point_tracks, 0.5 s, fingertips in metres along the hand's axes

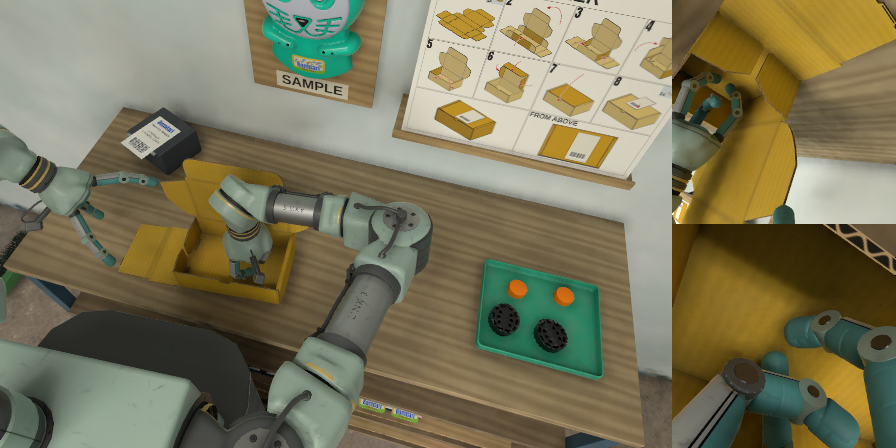R -175 89 973, -4 54 84, -99 -16 5, 23, tips 0 31 96, 12 2 142, -15 1 142. L -415 -9 892, 54 46 70, -76 -8 64, 142, tips 0 95 138, 82 -48 139, -82 -48 139. Base. Camera 884, 4 -54 -84
0: (245.4, 235.8, 0.872)
1: (262.0, 266.6, 0.972)
2: (242.4, 263.2, 0.974)
3 thumb: (0.000, 0.031, 0.096)
4 index: (0.012, 0.002, 0.142)
5 middle: (-0.015, 0.001, 0.142)
10: (62.0, 187.0, 0.808)
11: (103.2, 215.5, 0.944)
12: (142.0, 222.0, 0.840)
13 thumb: (0.000, 0.095, 0.138)
14 index: (0.082, -0.048, 0.139)
15 middle: (-0.082, -0.048, 0.139)
base: (0.000, 0.000, 0.000)

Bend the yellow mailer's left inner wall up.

0: (246.4, 237.8, 0.878)
1: (263.3, 268.5, 0.977)
2: (243.4, 265.1, 0.980)
4 index: (0.012, 0.004, 0.144)
5 middle: (-0.015, 0.003, 0.143)
10: (55.9, 173.7, 0.796)
11: (74.7, 216.5, 0.916)
12: (137.7, 210.6, 0.858)
14 index: (0.082, -0.047, 0.139)
15 middle: (-0.083, -0.048, 0.139)
